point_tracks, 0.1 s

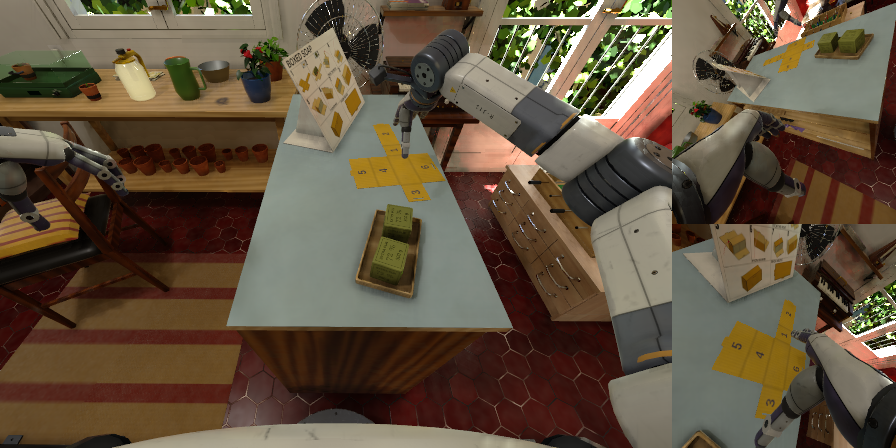R 167 -209 641, -1 72 70, 8 -69 72, 96, tips 17 -31 114, 25 133 108, 4 154 102, -17 145 97, -39 124 84. L -384 -31 382, 0 66 75, -67 55 -49, 87, tips 15 5 124, 21 -98 125, 4 -98 125, -12 -99 122, -28 -98 106. Base. Head 0 49. Camera 1343, 0 -66 -75
0: (411.2, 89.2, 0.558)
1: (403.5, 151.8, 0.600)
2: (398.5, 130.7, 0.683)
3: (0.017, -0.031, 0.114)
4: (0.025, 0.133, 0.108)
5: (0.004, 0.154, 0.102)
6: (-0.017, 0.145, 0.097)
7: (-0.039, 0.124, 0.084)
10: (2.8, 127.0, 0.292)
11: (36.2, 222.0, 0.355)
12: (119.6, 185.3, 0.408)
13: (0.015, 0.005, 0.124)
14: (0.021, -0.098, 0.125)
15: (0.004, -0.098, 0.125)
16: (-0.012, -0.099, 0.122)
17: (-0.028, -0.098, 0.106)
base: (0.000, 0.000, 0.000)
head: (0.001, 0.849)

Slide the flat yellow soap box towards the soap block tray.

0: (420.7, 94.0, 0.597)
1: (412.5, 152.5, 0.638)
2: (407.4, 132.7, 0.721)
3: (0.017, -0.031, 0.115)
4: (0.026, 0.138, 0.103)
7: (-0.039, 0.125, 0.083)
10: (16.9, 119.5, 0.291)
11: (47.7, 212.2, 0.360)
12: (131.8, 181.9, 0.404)
13: (0.015, 0.004, 0.124)
15: (0.004, -0.097, 0.125)
17: (-0.028, -0.099, 0.106)
